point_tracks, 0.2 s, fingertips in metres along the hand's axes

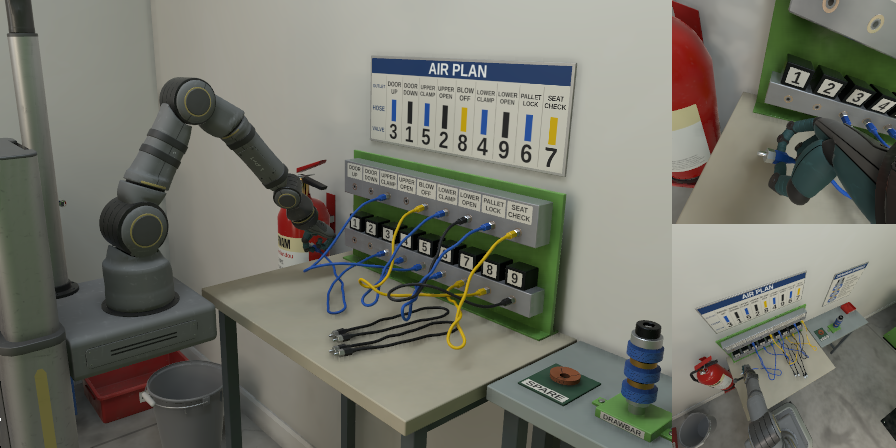R -48 72 1610, -21 79 58, 96 5 28, 1, tips 14 28 89, 22 47 91, 5 38 52. Base. Camera 1426, 0 -96 -28
0: (325.2, 213.5, 1.541)
1: (311.2, 252.1, 1.607)
2: (319.6, 252.4, 1.613)
3 thumb: (0.014, 0.028, 0.089)
4 index: (0.022, 0.047, 0.091)
5 middle: (0.005, 0.038, 0.052)
base: (0.000, 0.000, 0.000)

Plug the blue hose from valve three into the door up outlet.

0: (319.3, 197.4, 1.535)
1: (306.3, 234.3, 1.610)
2: (314.2, 235.5, 1.612)
3 thumb: (0.018, 0.043, 0.081)
4 index: (0.018, 0.035, 0.083)
5 middle: (0.005, 0.038, 0.053)
